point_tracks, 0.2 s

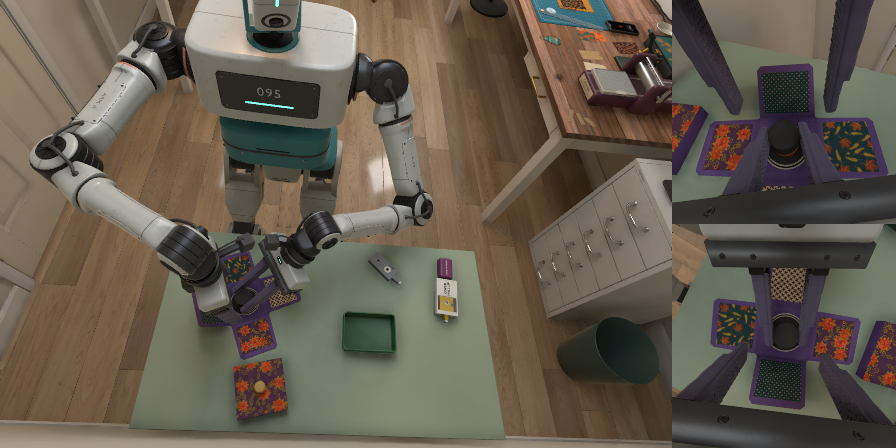R -229 153 790, 0 44 90, 35 84 -41, 97. L -210 167 835, -71 60 38, -47 -80 37, 38. Base. Camera 861, 11 -48 -87
0: (211.3, 277.3, 0.682)
1: (222.0, 270.3, 0.814)
2: (234.5, 320.6, 0.766)
10: (276.6, 267.7, 0.790)
11: (237.4, 286.0, 0.846)
12: (247.2, 308.4, 0.824)
base: (0.000, 0.000, 0.000)

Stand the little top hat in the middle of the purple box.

0: (211.0, 277.2, 0.682)
1: (221.8, 270.2, 0.814)
2: (234.3, 320.5, 0.766)
10: (276.6, 267.6, 0.790)
11: (234.2, 278.5, 0.853)
12: (250.7, 316.4, 0.817)
